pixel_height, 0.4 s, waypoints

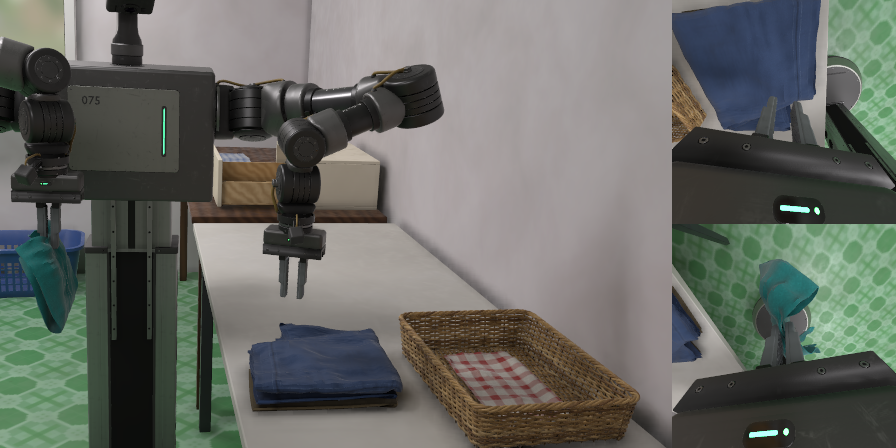R -473 385 1287, 0 100 0, -98 0 -17, 6. L -54 486 1392, 0 100 0, -99 0 17, 21. Base. Camera 666, 1 24 97, 100 -6 0

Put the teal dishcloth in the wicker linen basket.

R049240281500500499498 L291289180500500500500 B604500500
